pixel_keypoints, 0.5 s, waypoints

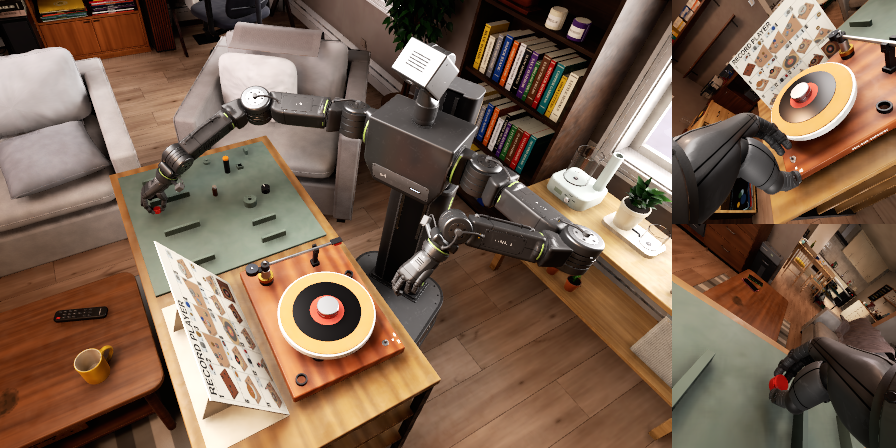R -569 -48 1404, -6 69 72, -96 17 -24, 14, tips 13 26 104, 20 53 105, 5 53 105, -8 34 48, -18 35 44. L 173 154 1095, -6 69 72, 83 -37 43, 29, tips 12 -19 104, 20 -61 105, 5 -60 105, -8 -34 55, -18 -32 50. Base. Camera 1067, 6 -69 -73

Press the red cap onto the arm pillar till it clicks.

R340447444350490448344493447t501516494i498491497m500492497r499501499l500501500 L577545500574586498561596501t500499500i500500500m500500500r500500500l500500500 B500500500
